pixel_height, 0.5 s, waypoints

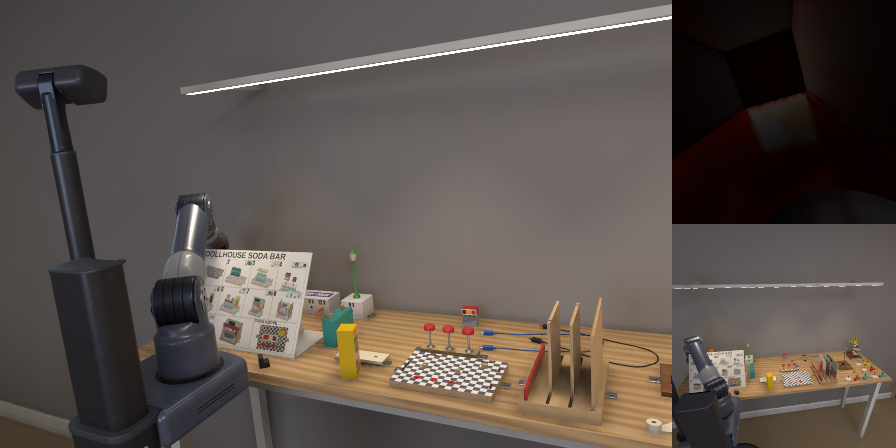R -430 582 1883, 11 98 17, 87 -1 -49, 11. Base. Camera 618, -2 18 98, 100 10 0

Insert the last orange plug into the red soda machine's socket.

R233299036501500501517 B501500499
